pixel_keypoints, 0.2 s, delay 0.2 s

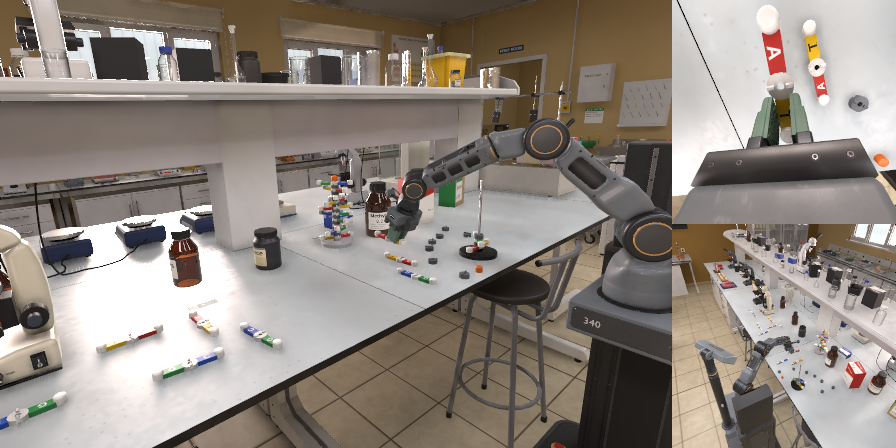R 188 38 1202, -20 79 58, 84 -17 52, 17. Base. Camera 1369, -5 -96 -26

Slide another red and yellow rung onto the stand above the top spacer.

R601434503586483508591481500 B500500500
